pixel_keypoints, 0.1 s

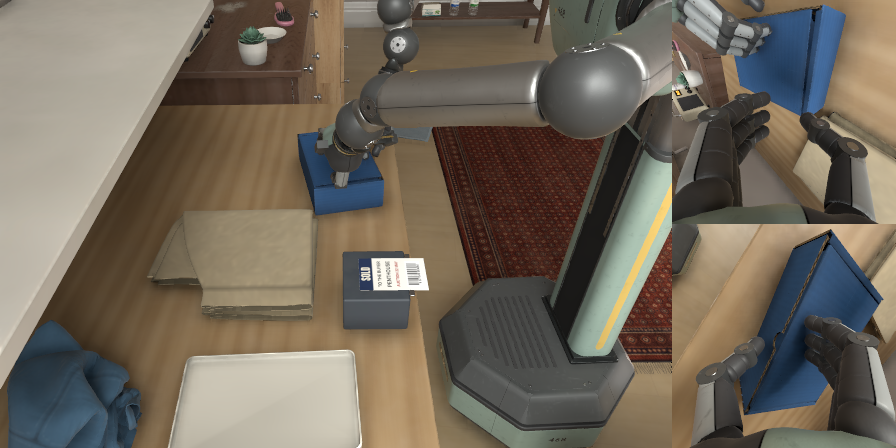R 73 -170 1218, -28 90 33, -65 7 -75, 47, tips 0 -32 145, 23 32 146, 0 32 147, -23 33 147. L -3 -124 1062, -18 14 97, 10 99 -12, 34, tips 0 28 145, 23 -24 147, 0 -24 147, -23 -25 147. Base. Camera 721, -1 -77 -64

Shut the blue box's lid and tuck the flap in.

R548316504539391503523391507t500500500i500498500m500498500r500499500 L533406463515440469511403464t500496499i500503500m500502500r500502500 B500500500
